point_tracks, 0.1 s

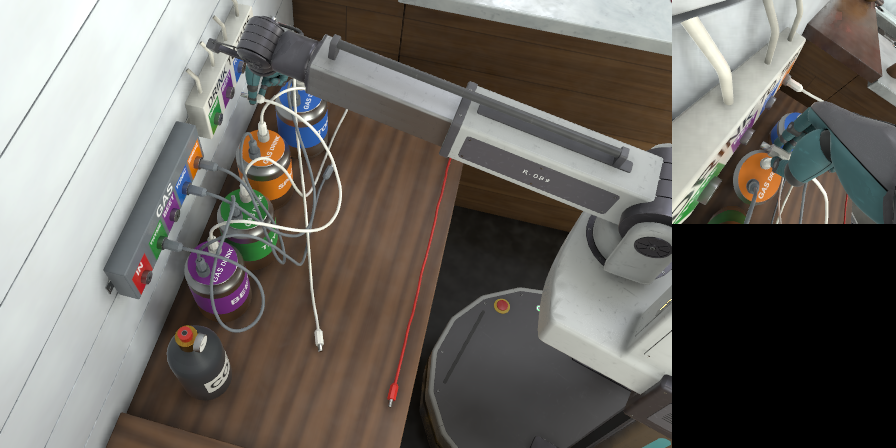R -162 -263 1398, -24 64 73, 25 -69 68, 12, tips 15 32 122, 24 58 122, 6 60 123, -8 28 65, -17 31 56. Base. Camera 2155, 0 -49 -87
0: (264.8, 44.0, 1.310)
1: (252.2, 97.4, 1.387)
2: (257.4, 88.7, 1.409)
3: (0.015, 0.032, 0.122)
4: (0.024, 0.058, 0.122)
5: (0.006, 0.060, 0.123)
6: (-0.008, 0.028, 0.065)
7: (-0.017, 0.031, 0.056)
base: (0.000, 0.000, 0.000)

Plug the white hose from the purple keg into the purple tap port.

0: (258.9, 43.7, 1.314)
1: (247.7, 95.3, 1.395)
2: (251.1, 89.8, 1.409)
3: (0.017, 0.048, 0.117)
4: (0.022, 0.050, 0.120)
5: (0.005, 0.053, 0.120)
6: (-0.008, 0.028, 0.063)
7: (-0.016, 0.031, 0.057)
